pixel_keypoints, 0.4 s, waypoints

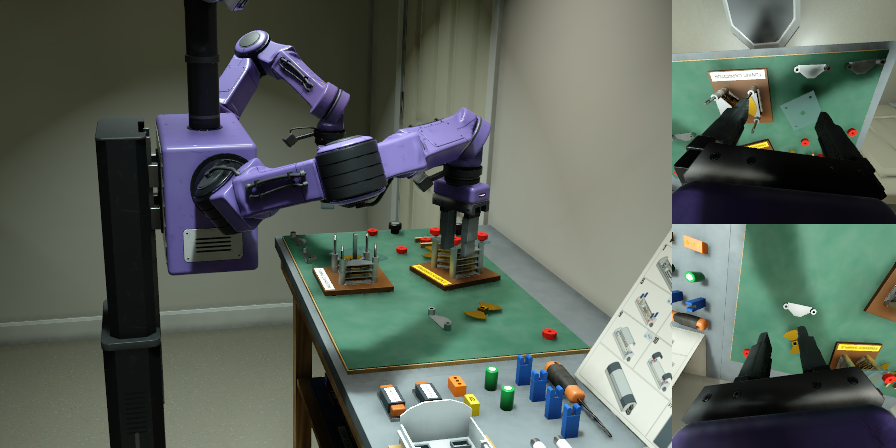R 224 40 1516, -2 95 31, -65 -24 72, 38. L -17 -60 1836, -2 95 30, 2 -30 95, 94. Base. Camera 673, 2 -95 -30

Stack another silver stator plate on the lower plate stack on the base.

R652452469660556468635542470 L492379500492448500491468500 B500500500
